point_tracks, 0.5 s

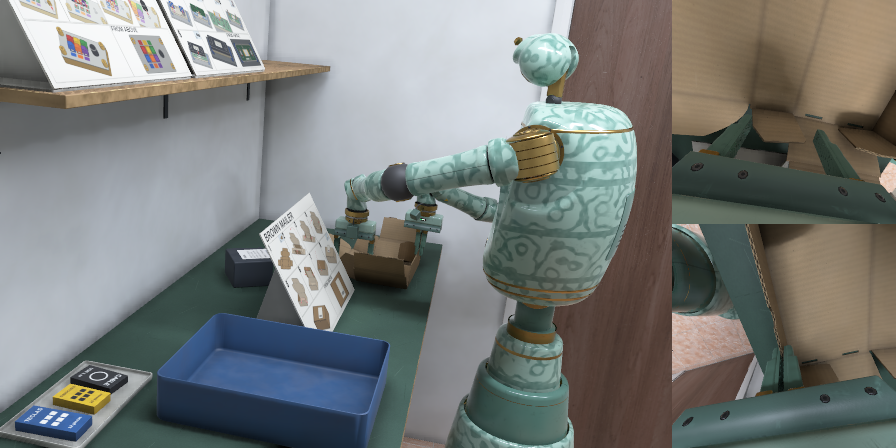R 257 83 2017, -11 96 27, -96 -17 23, 3. L 48 105 1897, -8 96 26, 96 15 -24, 86. Base. Camera 1499, 8 -96 -27
0: (423.9, 212.6, 1.985)
1: (421.8, 250.7, 2.014)
2: (414.6, 249.3, 2.020)
10: (355.3, 219.3, 1.866)
11: (369.1, 262.1, 1.885)
12: (334.0, 256.2, 1.910)
base: (0.000, 0.000, 0.000)

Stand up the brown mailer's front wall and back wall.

0: (423.3, 214.9, 1.987)
1: (421.3, 252.9, 2.016)
2: (414.9, 251.7, 2.021)
10: (373.8, 214.9, 1.853)
11: (387.6, 257.9, 1.872)
12: (352.1, 252.2, 1.897)
